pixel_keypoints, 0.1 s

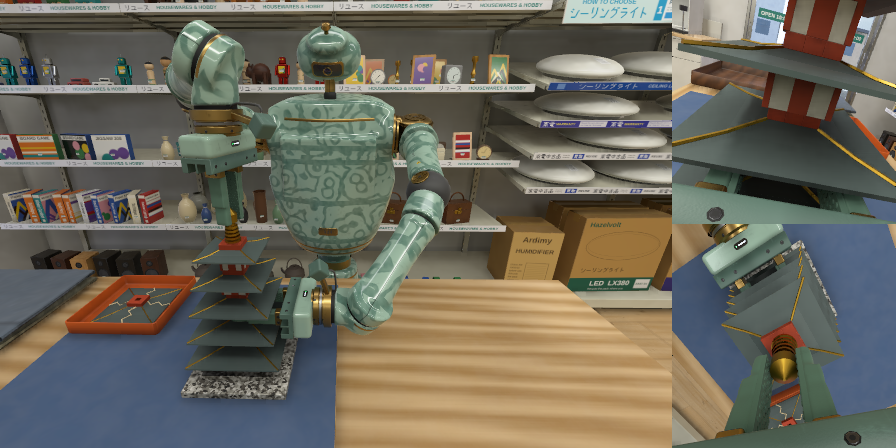R -162 -15 486, 0 93 36, -31 35 -89, 21. L -158 139 546, -100 -1 2, 3 -36 93, 45. Base. Camera 459, 0 -93 -36

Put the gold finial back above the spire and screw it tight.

R383364501404481485384488518 L477620500412604492403633509 B500500500
